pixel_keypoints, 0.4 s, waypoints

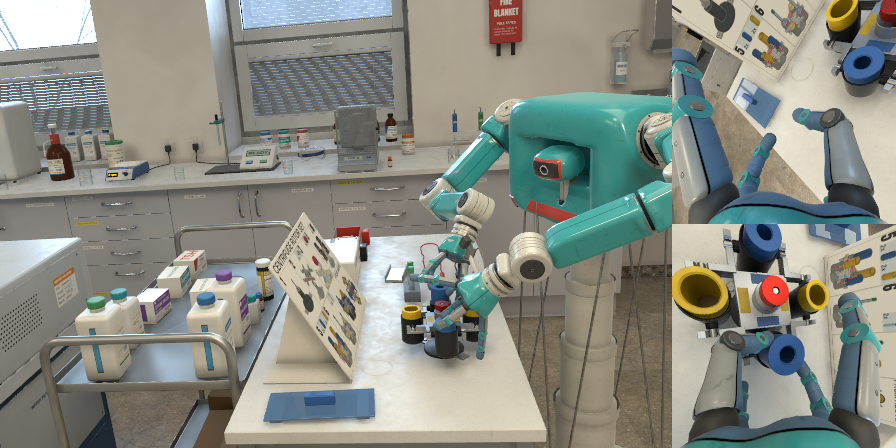R 244 150 1435, -41 90 -14, -63 -17 76, 36, tips 0 -24 122, 76 0 122, 0 25 122, -76 0 121. L 204 183 1183, -63 58 51, 43 -28 86, 30, tips 0 22 123, 96 0 108, 0 -22 123, -96 0 109. Base. Camera 679, -8 -96 -28

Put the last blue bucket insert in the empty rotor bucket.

R623538504614613502593602506t500498500i500500500m500502500r500500500 L651591500608632502601650498i500500500m500500500r500500500 B500500500
